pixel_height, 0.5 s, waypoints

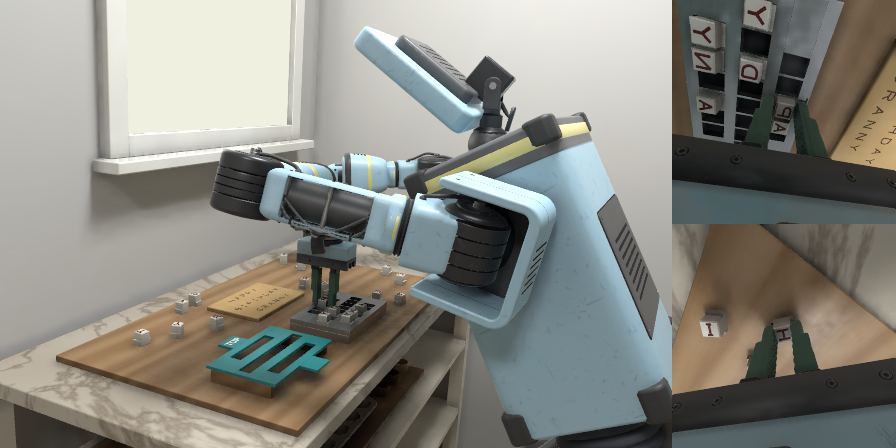R -41 433 1583, 1 100 0, 93 -1 37, 17. L -1 419 1197, 0 100 0, -91 0 42, 24. Base. Camera 471, 1 21 98, 100 -5 0

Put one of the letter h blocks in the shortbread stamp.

R311247057500501500495 L323291067500500500503
